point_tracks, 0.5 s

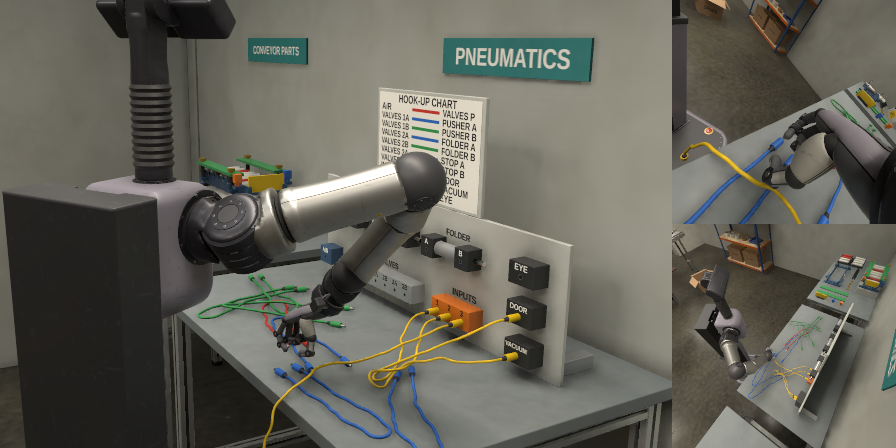R -81 249 1478, -14 99 7, -79 -15 60, 17, tips 14 19 90, 14 60 91, 5 37 62, -8 34 56. Base. Camera 1488, 1 -97 -23
0: (300.9, 292.3, 1.470)
1: (299.5, 356.9, 1.467)
2: (284.9, 352.0, 1.489)
3: (0.014, 0.019, 0.090)
4: (0.014, 0.060, 0.091)
5: (0.005, 0.037, 0.062)
6: (-0.008, 0.034, 0.056)
base: (0.000, 0.000, 0.000)

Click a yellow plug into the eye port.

0: (300.2, 292.1, 1.471)
1: (299.0, 356.7, 1.467)
2: (284.3, 351.7, 1.490)
base: (-0.030, -0.053, 0.000)
